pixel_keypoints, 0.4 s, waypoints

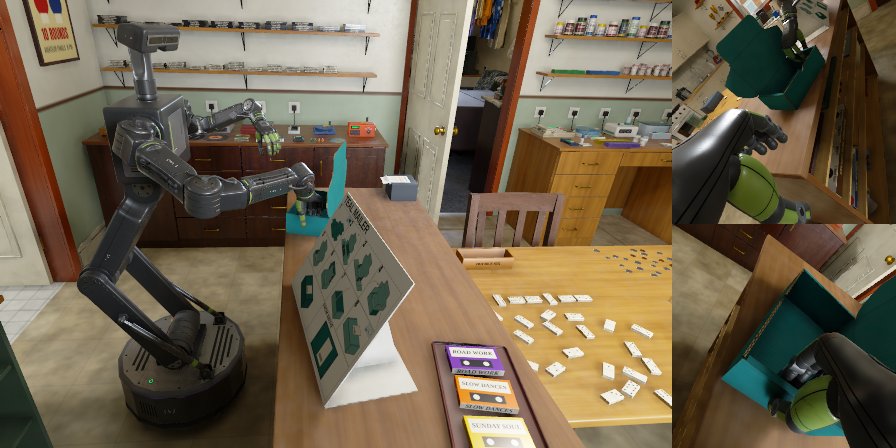R -105 -9 1377, -3 90 43, 17 -42 89, 5, tips 16 34 124, 21 53 126, 4 54 125, -12 53 122, -28 52 109. L -297 -306 1754, 11 96 25, -59 -14 80, 72, tips 15 -3 124, 21 -90 125, 4 -90 125, -13 -91 122, -27 -92 108. Base. Camera 1538, 3 -90 -44

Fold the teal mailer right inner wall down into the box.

R475446501474496505476493498t500508498i500496499m500499500r500499499l501499500 L426350500425392500435392500t500500500i500500500m500500500r500500500l500501500 B500500500
